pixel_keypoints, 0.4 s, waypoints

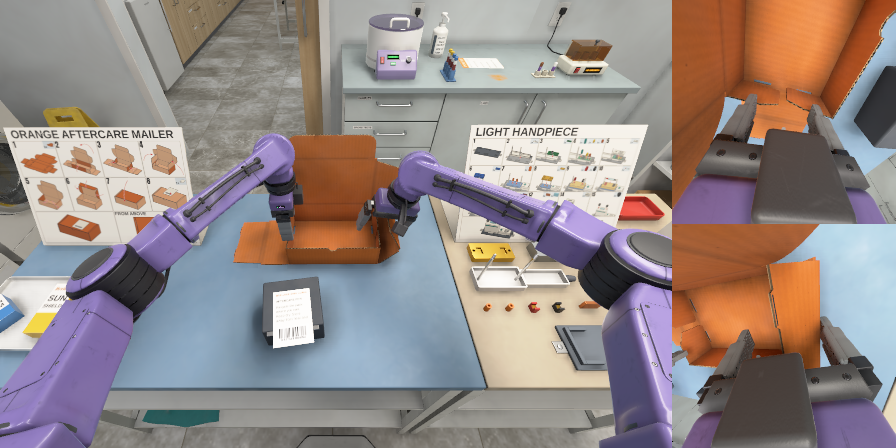R 111 6 741, -25 51 83, 97 13 21, 94. L -121 -2 738, 1 66 75, 6 75 -66, 74. Base. Head 0 49. Camera 629, 0 -66 -75

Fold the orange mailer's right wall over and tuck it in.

R566461484515486462550499497 L445451517451526511452482517 B500500500
